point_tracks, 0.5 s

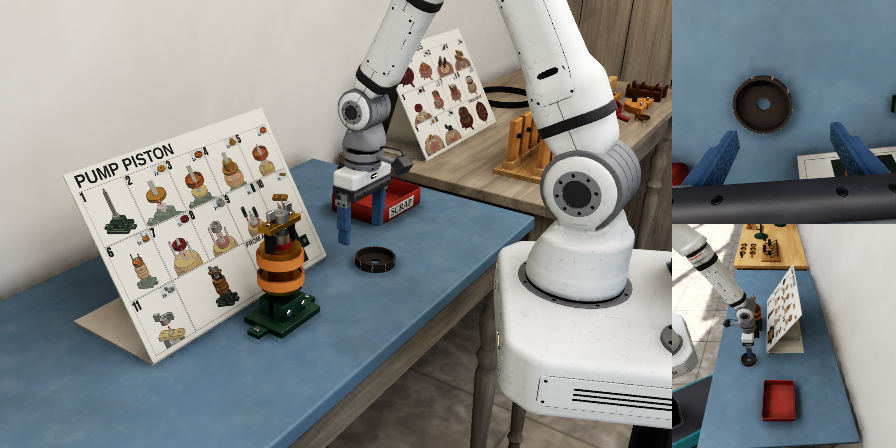R 46 7 1305, -1 90 43, -61 33 -72, 90. Base. Camera 647, 0 -90 -43
0: (361.8, 164.4, 1.254)
1: (377.8, 216.8, 1.344)
2: (341.9, 237.5, 1.266)
base: (0.000, 0.000, 0.000)

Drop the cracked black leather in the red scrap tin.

0: (376.4, 174.5, 1.271)
1: (391.4, 225.3, 1.362)
2: (356.8, 246.5, 1.284)
